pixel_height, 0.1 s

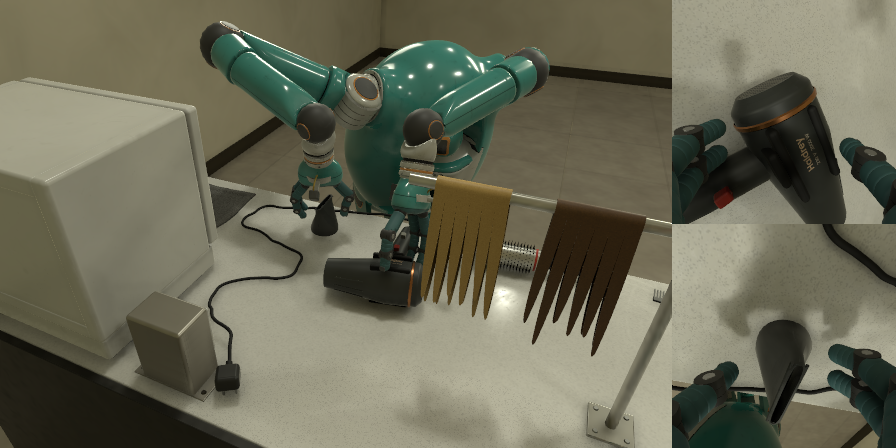R -33 572 927, 3 96 27, -100 0 9, 72, tips 0 -46 146, 12 43 146, -12 43 146. L 114 550 718, -15 89 -42, -60 -42 -68, 91, tips 0 54 146, 12 -54 147, -12 -54 147. Camera 632, 0 55 84, 100 1 0

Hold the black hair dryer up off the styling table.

R322215039500500500492t500506499i500495500m500495500 L398271060500500500507t500504499i500496499m500496499
